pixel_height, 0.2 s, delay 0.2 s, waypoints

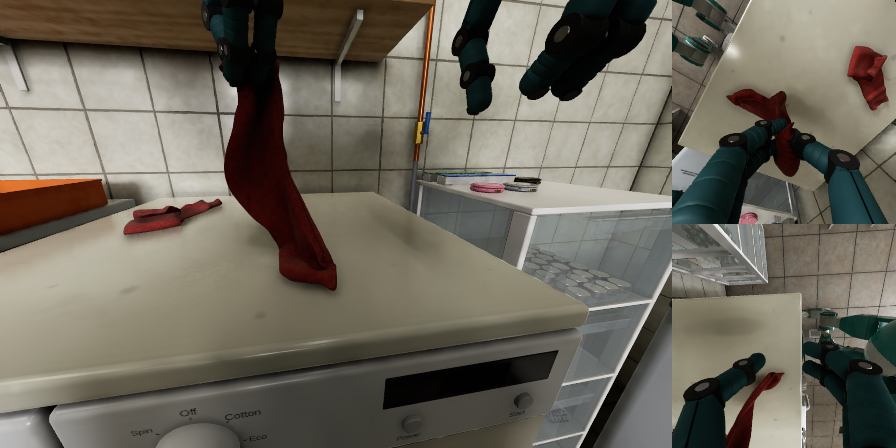R 124 -46 180, 0 100 1, 17 0 -99, 40, tips 0 -29 146, 12 28 146, -12 28 146. L -86 -75 239, -2 98 19, -68 -16 72, 0, tips 0 9 145, 12 -4 147, -12 -4 146. Base. Head -10 18. Camera 118, 0 31 95, 100 0 0

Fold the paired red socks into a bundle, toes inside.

R512080165499501500501t500500500i500500500m500500500 L250123149498518503501t500472483i500524487m500520489 B500500500
